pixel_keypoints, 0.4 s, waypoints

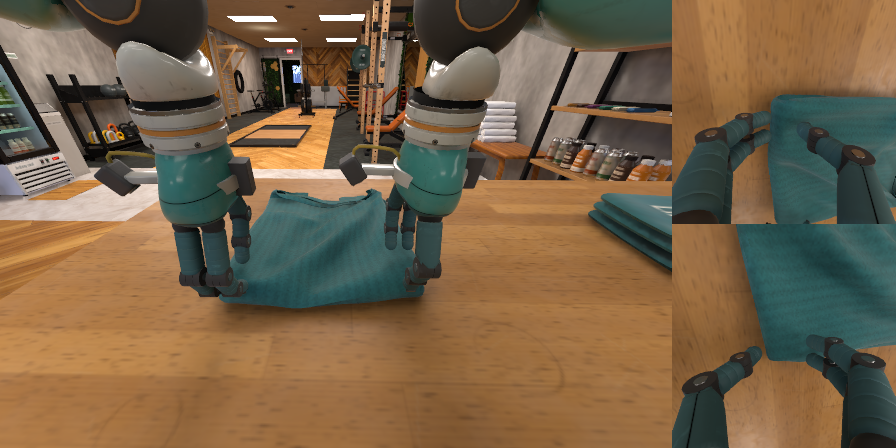R 86 42 297, -1 79 62, 1 -62 79, 48, tips 0 -33 146, 12 32 146, -12 32 146. L -118 50 281, -2 79 61, 0 -61 79, 28, tips 0 23 145, 12 -22 147, -12 -22 146. Base. Head 0 30. Camera 242, 0 -87 -50

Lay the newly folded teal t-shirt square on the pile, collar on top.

R585455568569605563559547542t500500500i500500500m500500500 L373468565408569542398612561t500500500i500500500m500500500
